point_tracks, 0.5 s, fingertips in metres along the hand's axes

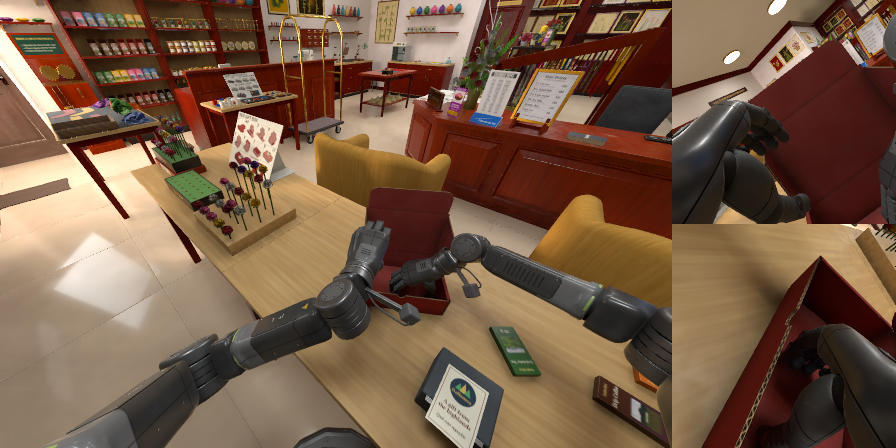R 219 208 655, 4 76 65, -99 -7 14, 71, tips 15 4 124, 21 89 125, 4 90 126, -13 90 121, -28 90 109. L 106 62 547, 27 12 96, -27 96 -5, 58, tips 15 -10 124, 21 -84 125, 4 -84 125, -13 -84 122, -28 -88 110. Base. Head 2 38. Camera 1399, 0 -77 -64
0: (418.3, 268.3, 0.578)
1: (426.3, 295.9, 0.649)
2: (394.1, 292.5, 0.662)
3 thumb: (0.015, 0.004, 0.124)
4 index: (0.021, 0.089, 0.125)
5 middle: (0.004, 0.090, 0.126)
6 ring: (-0.013, 0.090, 0.121)
7 little: (-0.028, 0.090, 0.109)
10: (373.3, 247.4, 0.432)
11: (374.4, 263.9, 0.545)
12: (382.6, 232.8, 0.548)
13 thumb: (0.015, -0.010, 0.124)
14 index: (0.021, -0.084, 0.125)
15 middle: (0.004, -0.084, 0.125)
16 ring: (-0.013, -0.084, 0.122)
17 little: (-0.028, -0.088, 0.110)
base: (0.000, 0.000, 0.000)
head: (0.030, 0.658)

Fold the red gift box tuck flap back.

0: (417.4, 270.1, 0.581)
1: (426.4, 297.6, 0.651)
2: (394.1, 294.6, 0.664)
4 index: (0.020, 0.089, 0.125)
5 middle: (0.004, 0.091, 0.126)
6 ring: (-0.013, 0.091, 0.121)
7 little: (-0.028, 0.092, 0.109)
10: (386.1, 197.2, 0.443)
11: (385.6, 221.7, 0.561)
12: (395.8, 181.0, 0.552)
13 thumb: (0.015, 0.002, 0.124)
14 index: (0.021, -0.095, 0.125)
15 middle: (0.004, -0.096, 0.125)
16 ring: (-0.013, -0.096, 0.122)
17 little: (-0.027, -0.097, 0.107)
